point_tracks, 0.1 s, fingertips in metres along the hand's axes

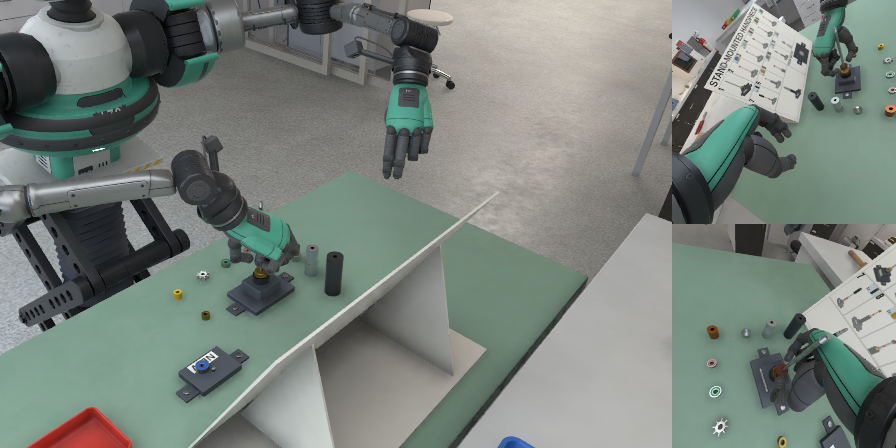R -119 65 970, -16 68 71, 98 5 17, 15, tips 18 25 108, 17 67 108, 6 44 67, -10 42 57, -22 41 52. L 98 -101 1043, -6 84 54, 8 -54 84, 27, tips 15 -26 124, 24 -68 126, 7 -67 125, -10 -40 66, -22 -39 60. Base. Camera 656, 6 -83 -55
0: (266.9, 211.3, 0.885)
1: (249.9, 262.9, 0.967)
2: (271.9, 263.7, 0.973)
3 thumb: (0.018, 0.025, 0.108)
4 index: (0.017, 0.067, 0.108)
5 middle: (0.006, 0.044, 0.067)
6 ring: (-0.010, 0.042, 0.057)
7 little: (-0.022, 0.041, 0.052)
10: (400.2, 98.3, 0.978)
11: (391.6, 158.3, 1.063)
12: (391.6, 170.7, 1.024)
13 thumb: (0.015, -0.026, 0.124)
14 index: (0.024, -0.068, 0.126)
15 middle: (0.007, -0.067, 0.125)
16 ring: (-0.010, -0.040, 0.066)
17 little: (-0.022, -0.039, 0.060)
base: (0.000, 0.000, 0.000)

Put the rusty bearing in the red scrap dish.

0: (263.7, 212.7, 0.887)
1: (249.8, 265.0, 0.970)
2: (271.9, 265.2, 0.975)
3 thumb: (0.018, 0.025, 0.107)
4 index: (0.017, 0.068, 0.108)
5 middle: (0.006, 0.044, 0.073)
6 ring: (-0.010, 0.040, 0.061)
7 little: (-0.022, 0.040, 0.056)
10: (400.1, 98.1, 0.978)
11: (391.6, 158.1, 1.063)
12: (391.6, 170.5, 1.023)
13 thumb: (0.015, -0.026, 0.125)
17 little: (-0.021, -0.039, 0.060)
